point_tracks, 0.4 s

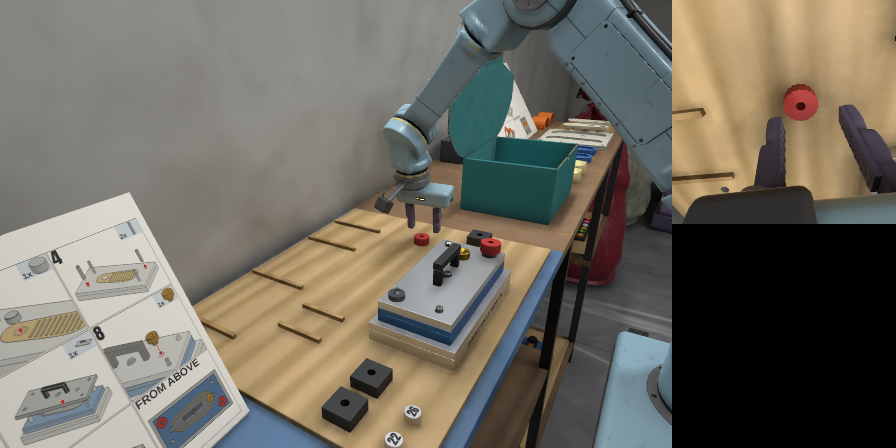R 160 -4 927, 13 85 51, 85 17 -49, 42. Camera 432, -5 -91 -40
0: (410.5, 167.7, 0.866)
1: (399.0, 218.8, 0.942)
2: (427.6, 223.8, 0.911)

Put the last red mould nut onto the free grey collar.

0: (415.4, 163.2, 0.871)
1: (398.7, 221.4, 0.918)
2: (429.2, 219.5, 0.919)
